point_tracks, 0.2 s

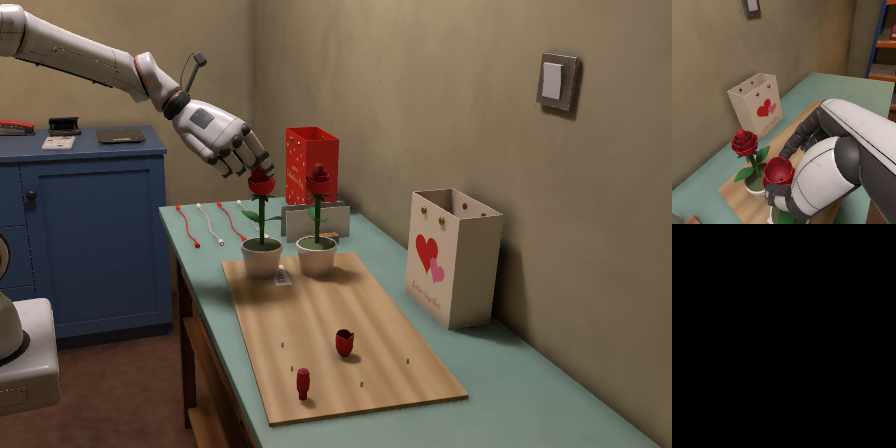R -162 -120 1381, 48 58 66, 64 28 -72, 23, tips 22 36 177, 22 95 178, 9 64 89, -14 61 79, -31 59 73. Camera 611, 4 -94 -33
0: (224.3, 127.4, 1.303)
1: (252.4, 163.8, 1.397)
2: (263.6, 168.2, 1.366)
3: (0.022, 0.036, 0.177)
4: (0.022, 0.095, 0.178)
5: (0.009, 0.064, 0.089)
6: (-0.014, 0.061, 0.079)
7: (-0.031, 0.059, 0.073)

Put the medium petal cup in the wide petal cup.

0: (224.3, 132.2, 1.306)
1: (254.3, 169.0, 1.395)
2: (261.4, 171.8, 1.375)
3: (0.022, 0.044, 0.175)
4: (0.023, 0.087, 0.176)
6: (-0.015, 0.061, 0.079)
7: (-0.030, 0.059, 0.073)
